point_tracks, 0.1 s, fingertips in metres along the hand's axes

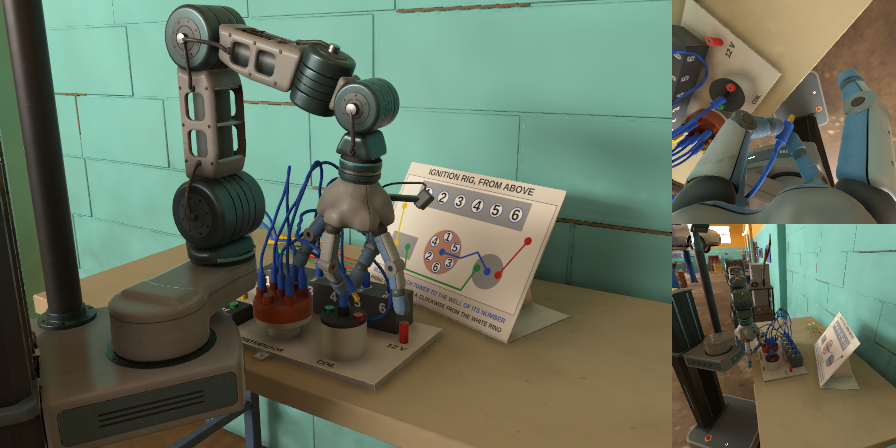R 18 84 967, -9 93 35, -66 21 -72, 9, tips 0 -14 155, 98 0 155, 0 14 157, -98 0 156. Base. Camera 529, -2 -96 -27
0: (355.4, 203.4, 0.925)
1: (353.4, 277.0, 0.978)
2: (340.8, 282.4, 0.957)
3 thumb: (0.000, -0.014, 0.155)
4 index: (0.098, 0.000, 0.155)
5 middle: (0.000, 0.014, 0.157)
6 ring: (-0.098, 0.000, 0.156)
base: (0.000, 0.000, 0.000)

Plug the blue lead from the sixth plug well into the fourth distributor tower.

0: (357.1, 202.4, 0.927)
1: (353.7, 276.7, 0.977)
2: (345.1, 280.5, 0.963)
3 thumb: (0.000, 0.003, 0.146)
5 middle: (0.000, -0.013, 0.139)
6 ring: (-0.097, 0.000, 0.156)
base: (-0.003, 0.000, -0.008)
